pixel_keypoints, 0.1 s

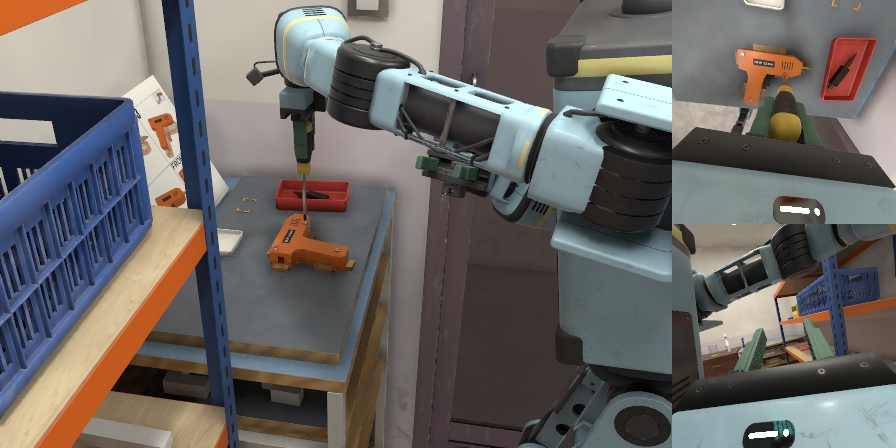R 163 -89 1072, -47 2 -88, -86 -26 45, 52. L -56 -139 1249, 1 87 49, 29 -47 83, 29. Base. Camera 1571, 0 -87 -49

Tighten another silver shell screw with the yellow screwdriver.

R626419500 L466290501468381492470388511 B500500500
